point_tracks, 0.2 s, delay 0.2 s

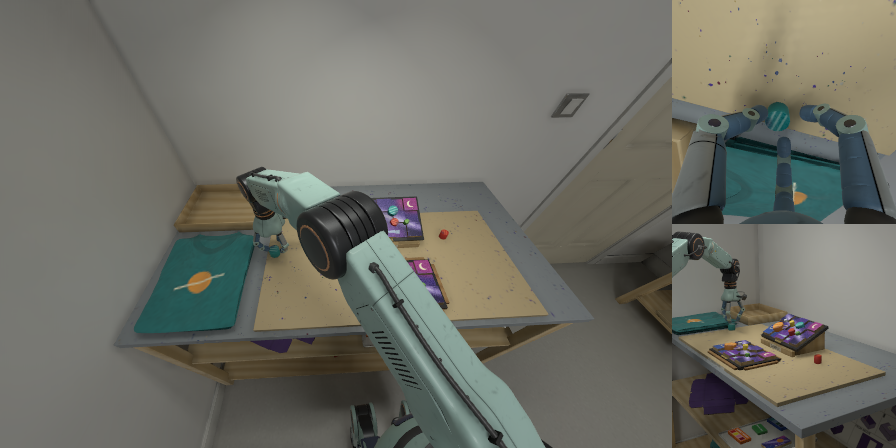R -203 71 757, 1 68 73, -14 72 -68, 43, tips 0 -30 147, 25 15 147, -25 15 147. Base. Camera 678, 0 -68 -74
0: (266.9, 219.3, 0.670)
1: (277.9, 236.8, 0.779)
2: (271.9, 251.5, 0.736)
3: (0.000, -0.030, 0.147)
4: (0.025, 0.015, 0.147)
5: (-0.025, 0.015, 0.147)
base: (0.000, 0.000, 0.000)

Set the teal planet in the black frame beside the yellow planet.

0: (263.7, 218.6, 0.674)
1: (275.1, 235.5, 0.785)
2: (268.5, 250.7, 0.741)
4: (0.027, 0.015, 0.147)
5: (-0.027, 0.015, 0.147)
